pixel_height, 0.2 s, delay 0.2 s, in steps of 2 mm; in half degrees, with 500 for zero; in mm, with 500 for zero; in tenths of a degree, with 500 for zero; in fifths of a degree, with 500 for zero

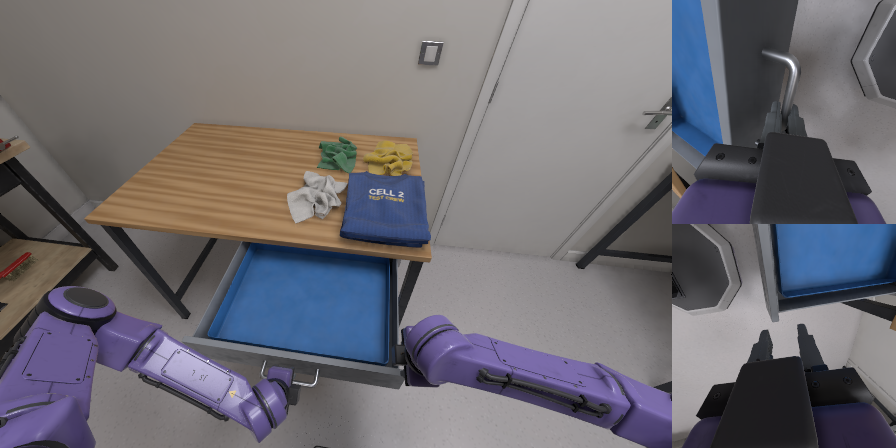R 150 609 200, 0 97 24, 4 -24 97, 38. L -119 761 201, 7 89 45, -12 46 -88, 12. Base. Head 8 45. Camera 1497, 0 71 71, 100 0 0

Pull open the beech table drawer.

R406360444500500500500 L288379368498500500515 B499500501 E500500
